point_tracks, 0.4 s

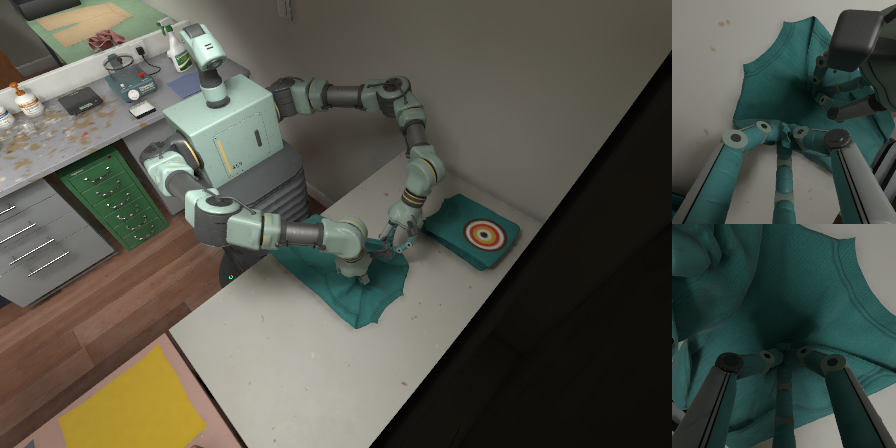R 60 139 986, 15 46 87, -43 83 -37, 0, tips 0 -9 143, 6 4 142, -6 4 142. L 151 65 973, -29 81 51, -82 7 -56, 1, tips 0 10 144, 7 -4 143, -7 -4 143. Base. Camera 901, -6 -62 -78
0: (351.9, 255.9, 0.881)
1: (357.7, 269.0, 0.989)
2: (354.8, 275.2, 0.982)
3: (0.000, -0.009, 0.143)
4: (0.006, 0.004, 0.142)
5: (-0.006, 0.004, 0.142)
10: (406.1, 210.7, 0.912)
11: (386.4, 246.7, 0.967)
12: (392.1, 245.9, 0.979)
13: (0.000, 0.010, 0.144)
14: (0.007, -0.004, 0.143)
15: (-0.007, -0.004, 0.143)
base: (0.000, 0.000, 0.000)

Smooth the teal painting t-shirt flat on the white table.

0: (352.4, 259.0, 0.888)
1: (362.0, 262.3, 1.004)
2: (356.1, 276.1, 0.994)
3: (0.000, 0.012, 0.129)
4: (-0.021, -0.012, 0.118)
5: (0.020, -0.011, 0.118)
10: (406.2, 210.7, 0.911)
11: (383.2, 247.1, 0.960)
12: (395.2, 245.4, 0.986)
13: (0.000, -0.013, 0.128)
14: (-0.021, 0.012, 0.118)
15: (0.022, 0.012, 0.117)
